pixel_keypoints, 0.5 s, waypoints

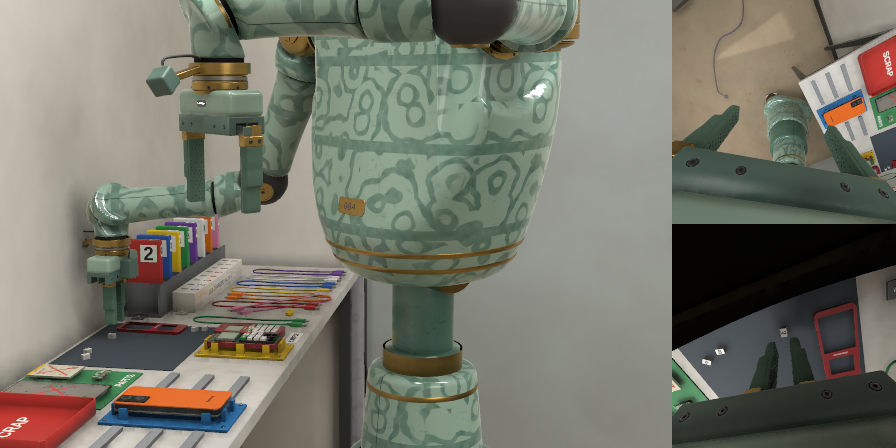R -418 175 1800, 0 99 15, 28 -14 95, 17. L -130 -31 1091, 0 99 16, -61 -12 78, 110. Base. Camera 503, 0 -99 -16

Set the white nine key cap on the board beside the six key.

R274551503271647504282641503 L384299500 B500500500
